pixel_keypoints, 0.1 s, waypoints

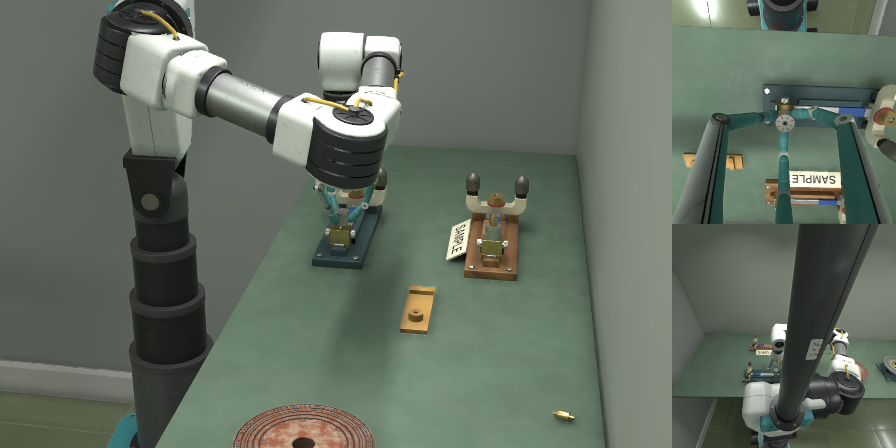R 8 -15 1817, 0 92 40, 62 -32 72, 21, tips 0 -16 198, 15 9 199, -15 9 199. Base. Camera 795, -1 -92 -40

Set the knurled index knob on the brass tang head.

R504395501499492504509485498t500512495i480491493m521489491 B500501500
